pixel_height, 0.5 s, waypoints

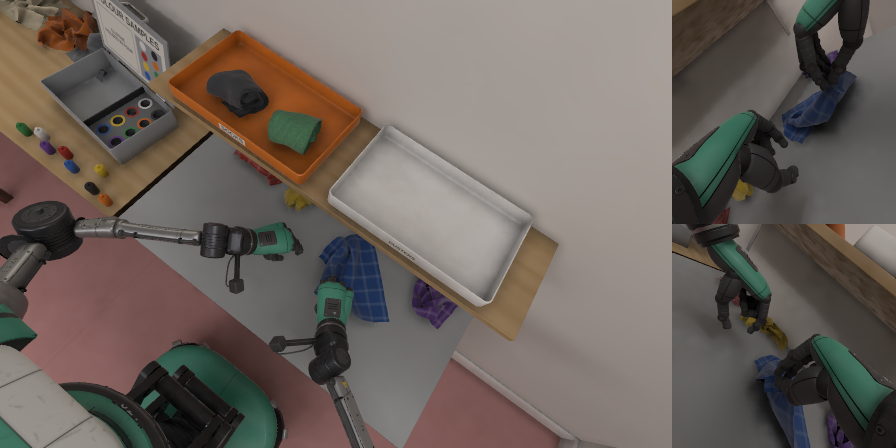R 71 854 191, 4 94 34, 9 -35 93, 0, tips 17 45 122, 22 57 126, 5 53 125, -13 48 121, -28 50 109. L -22 879 292, 25 96 7, -93 26 -27, 17, tips 15 -24 124, 16 -70 125, 6 -44 74, -9 -40 66, -21 -39 59. Base. Camera 978, 10 91 40, 99 -11 0

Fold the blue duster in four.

R324292124t505534478i498474487m500488494r500500500 L298254087499508504499t500500500i499500500m500501501r499500500l500500501 B500500500
